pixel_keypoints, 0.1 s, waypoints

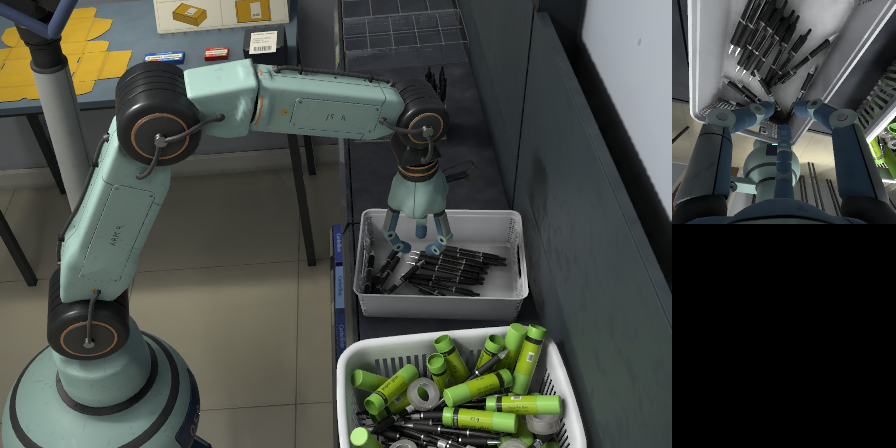R 133 28 1222, 9 72 69, -21 69 -69, 28, tips 0 -22 146, 19 11 147, -19 11 147. Base. Camera 1012, -8 -71 -69

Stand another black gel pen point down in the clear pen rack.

R580439501581507503580541499t500500500i500500500m500500500 B501499500
